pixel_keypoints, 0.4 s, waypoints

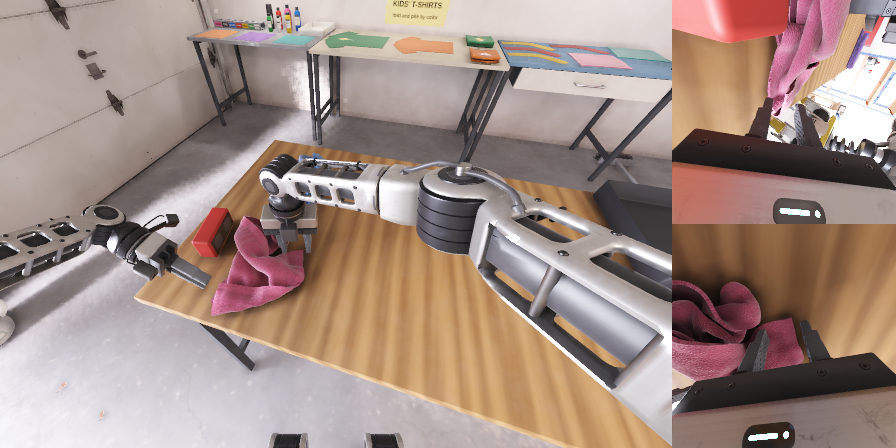R -95 55 597, 0 67 74, 100 -2 2, 45. L -281 118 527, 79 56 24, 51 -39 -77, 31. Base. Head 0 48. Camera 517, 0 -67 -74

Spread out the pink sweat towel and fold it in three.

R453482505446535504473534505 L318544510375581512372591507 B500500500
